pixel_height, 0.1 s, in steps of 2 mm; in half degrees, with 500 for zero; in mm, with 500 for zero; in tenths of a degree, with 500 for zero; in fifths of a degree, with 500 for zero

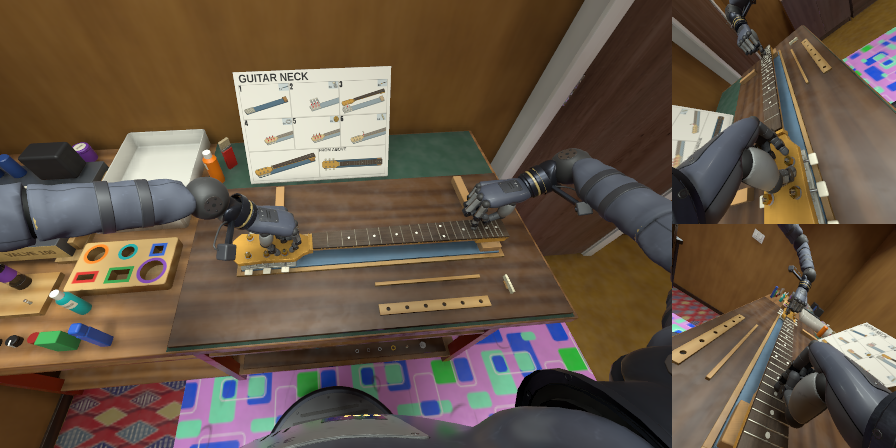R 326 561 404, -32 94 -12, -94 -33 -6, 0, tips 21 44 80, 19 40 121, 6 43 75, -10 40 66, -22 39 60. L -118 569 340, -1 100 0, -96 -1 -28, 9, tips 15 -30 124, 16 -64 125, 6 -43 74, -10 -40 66, -22 -39 59. Base. Head -9 54. Camera 1492, 0 81 59, 100 0 0

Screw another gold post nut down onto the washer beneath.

R470225464500500500501t500500500i499500500m500500500r500500500l499500500 L284249461500474500501t500500500i500499500m500500500r500500500l500500499 B500500500
